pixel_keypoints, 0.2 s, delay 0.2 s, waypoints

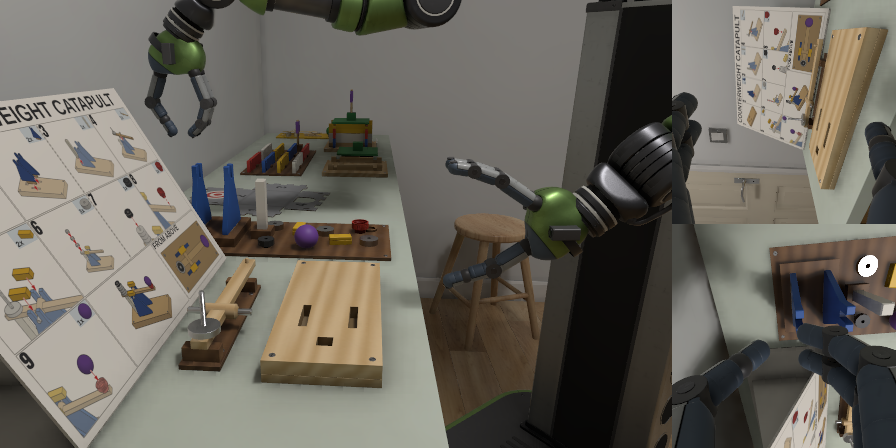R -257 -163 854, 0 95 31, 100 2 -5, 22, tips 0 -20 146, 12 19 147, -12 19 147. L 150 1 628, -100 1 8, 3 95 31, 126, tips 0 75 145, 12 -74 147, -12 -74 147. Base. Camera 1069, 0 -95 -31

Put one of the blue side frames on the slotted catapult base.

R342274512336383512362383512t500500500i500500500m500500500 L714534518615614517619453517 B500500500
